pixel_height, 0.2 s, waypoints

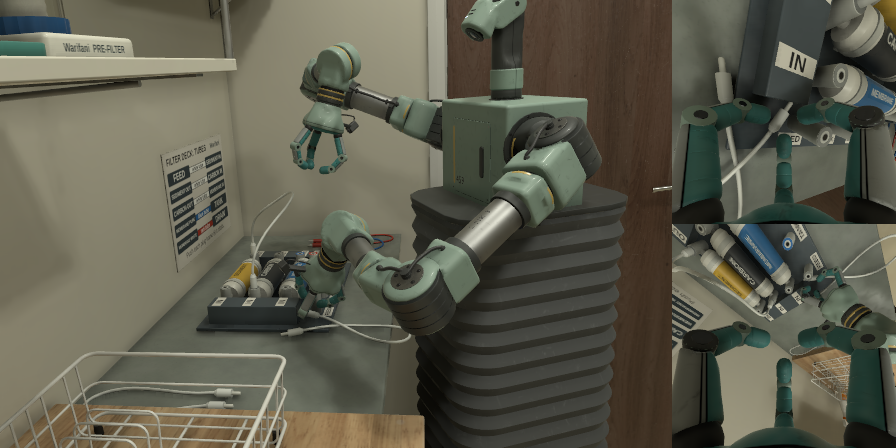R -67 220 1243, -31 95 -9, 23 -1 -97, 33, tips 0 -24 133, 21 12 133, -21 12 132. L -91 505 1158, -38 81 44, -54 -58 61, 32, tips 0 24 132, 21 -12 133, -21 -12 133. Base. Camera 552, -2 27 96, 100 6 0

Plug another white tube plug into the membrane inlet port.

R311169333t500499500i500500500m500500500 L310311025495507493493t500498499i498501499m502501499 B500500500
